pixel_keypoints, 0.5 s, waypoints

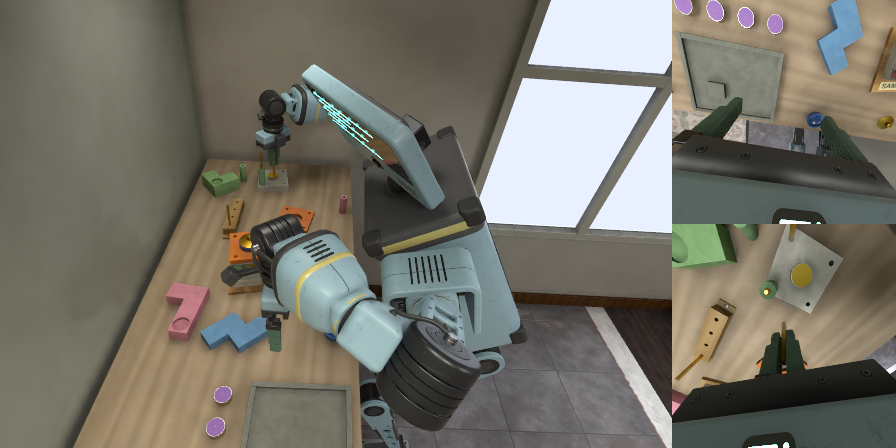R -213 -214 1411, -7 77 63, 68 -43 60, 7. L -107 185 799, -7 76 64, 5 -64 77, 110. Base. Camera 1717, 7 -77 -64

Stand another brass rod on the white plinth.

R445346573443392572447390567 L443577500 B499500500
